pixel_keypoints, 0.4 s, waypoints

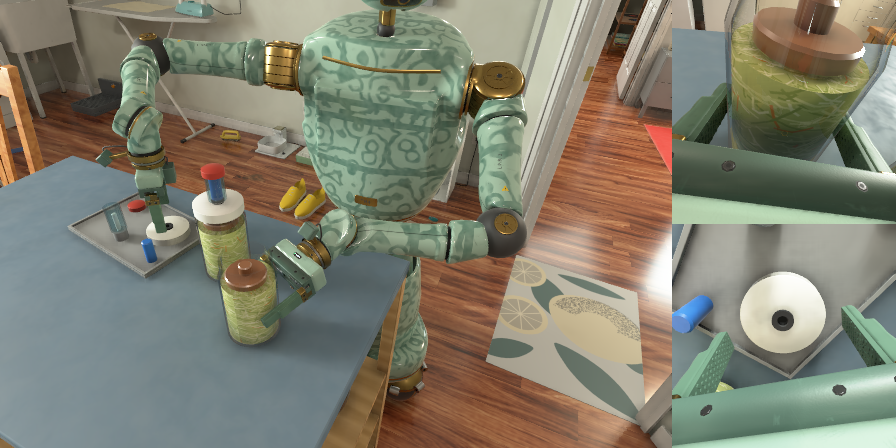R -383 -25 915, -3 81 58, -27 -57 78, 103. L -143 131 708, -74 55 -39, -66 -46 60, 93. Base. Camera 594, 3 -81 -59

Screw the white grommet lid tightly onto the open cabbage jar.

R321436529331529528334483525 L469551499400587496433640501 B500500500
